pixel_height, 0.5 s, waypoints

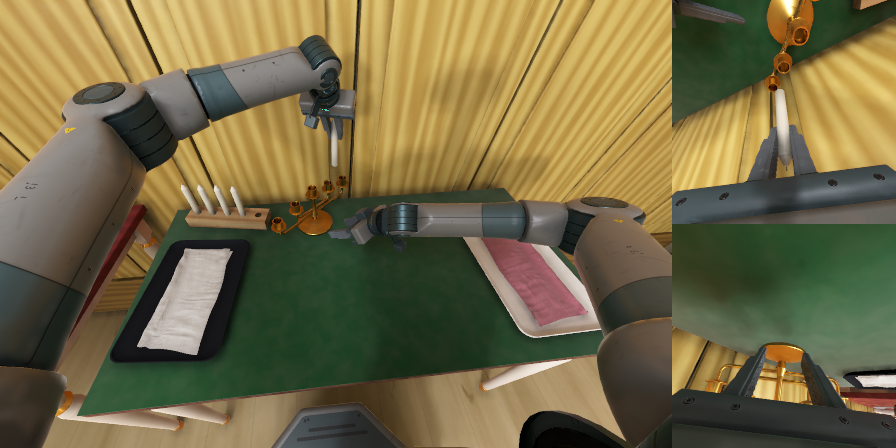R 14 581 527, -55 67 51, -68 0 -73, 60. L -2 347 690, 12 82 55, -98 0 22, 19. Base. Camera 640, 0 73 68, 100 0 0

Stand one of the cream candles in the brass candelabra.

R340227059500500500500 L344139257501503500491 B500500500
